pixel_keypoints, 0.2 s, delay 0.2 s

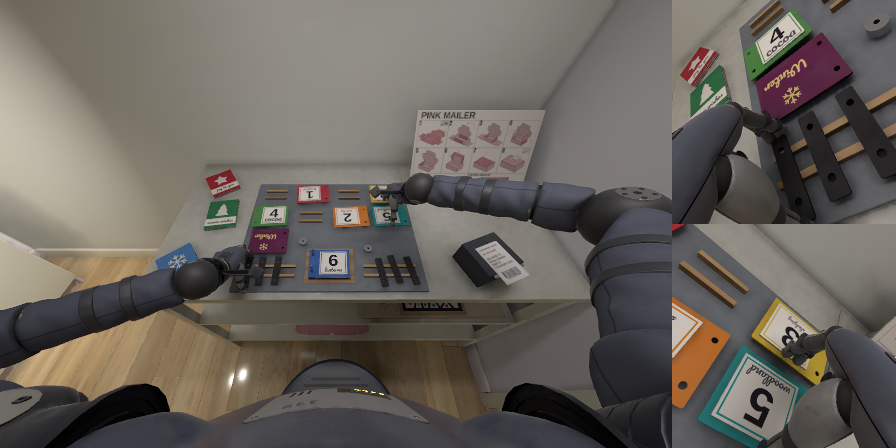R 181 -49 752, 0 61 80, -4 -79 61, 95, tips 15 -8 124, 23 102 125, 6 102 125, -10 40 66, -21 39 59. L -257 139 640, 0 61 80, 9 79 -60, 88, tips 15 4 125, 23 -99 126, 6 -98 125, -9 -40 62, -21 -39 55. Base. Head 0 52. Camera 616, 0 -61 -79

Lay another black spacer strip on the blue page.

R560437500556499496549456504t500500500m500499500r500500500l500500500 L396533476408590485414544473t500496501i500501500m500504500r500499498l499499499 B500500500 E500499
